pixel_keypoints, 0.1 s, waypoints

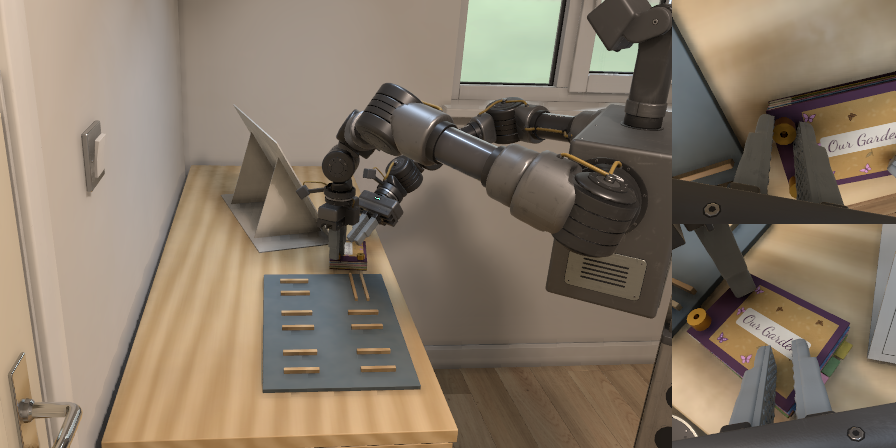R 47 33 1614, -59 75 -31, -71 -29 64, 14. L 2 63 1528, -4 93 37, 47 -31 83, 17. Base. Camera 1483, 4 -93 -37

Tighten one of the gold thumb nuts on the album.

R547469501524528502513522502 L501465501499534504500545497
